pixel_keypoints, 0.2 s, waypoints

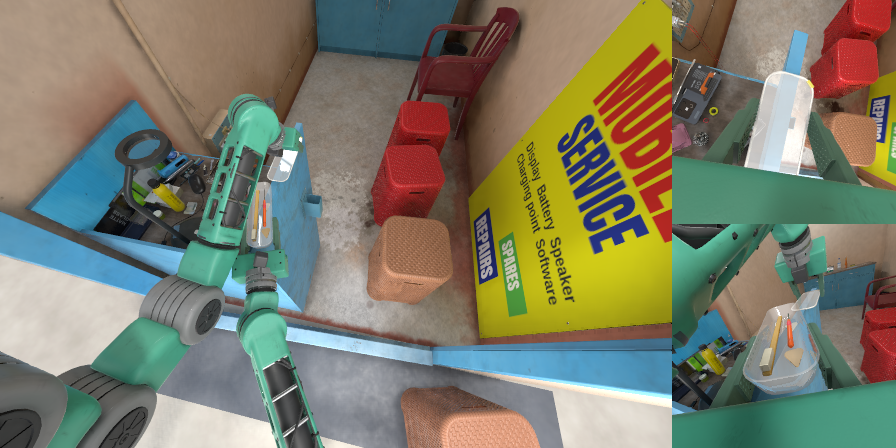R -183 -4 573, -15 -87 47, 99 -14 7, 58. L -141 -233 713, 11 -10 99, 98 16 -9, 62. Base. Camera 756, 0 -48 -88

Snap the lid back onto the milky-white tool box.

R425566502412499502439494500 L433349428461371440438367440 B500500500
